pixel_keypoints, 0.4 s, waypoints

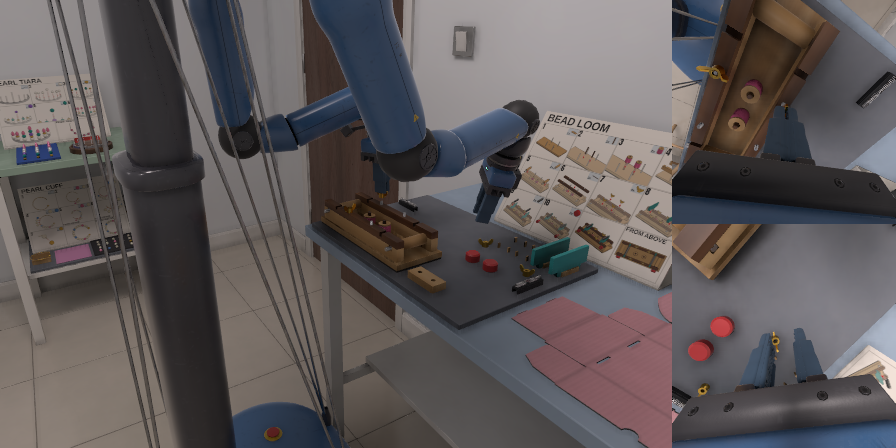R 323 -24 1130, -17 81 56, 8 -55 83, 26. L 110 -88 1216, 6 92 38, 65 -32 69, 2. Base. Camera 515, -2 -92 -39

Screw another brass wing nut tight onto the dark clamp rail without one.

R654428522649510506646499504 L545373501544446502544448503 B500499500
